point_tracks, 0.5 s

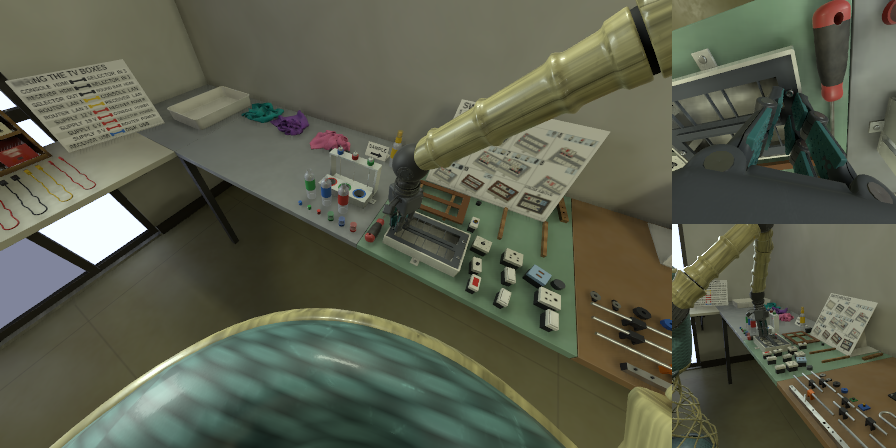R 201 -5 705, 11 59 80, -45 -69 57, 14. Base. Camera 601, 0 -63 -77
0: (404.0, 195.0, 0.609)
1: (402.3, 225.2, 0.695)
2: (395.6, 217.7, 0.715)
base: (0.000, 0.000, 0.000)

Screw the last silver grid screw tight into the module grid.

0: (402.8, 194.9, 0.609)
1: (398.6, 219.2, 0.711)
2: (387.7, 218.8, 0.712)
